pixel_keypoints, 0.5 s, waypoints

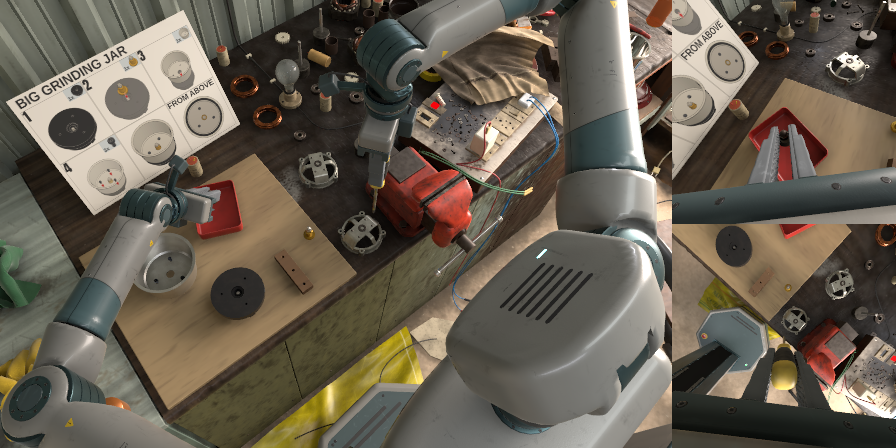R 74 -92 906, 1 48 87, 30 -84 46, 29. L -276 -65 1155, 20 -17 97, 95 26 -15, 15. Base. Camera 1080, 0 -48 -88

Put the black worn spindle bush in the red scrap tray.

R545351499540426507542412492 L349469510378460510371457508 B501499500
